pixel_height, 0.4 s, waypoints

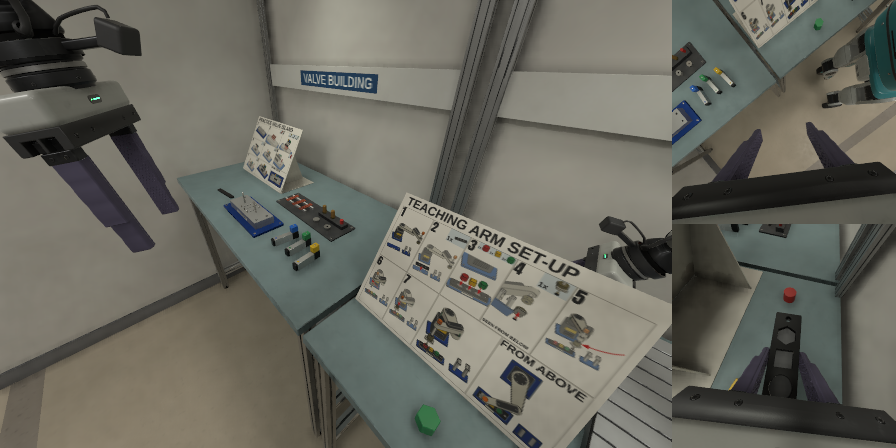R 476 456 407, -42 81 41, 70 0 71, 54. L -253 188 284, 14 99 3, 18 0 -98, 81. Base. Camera 504, 0 56 83, 100 0 0

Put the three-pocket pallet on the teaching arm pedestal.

R541267104500500500490 L153220316 B500500500
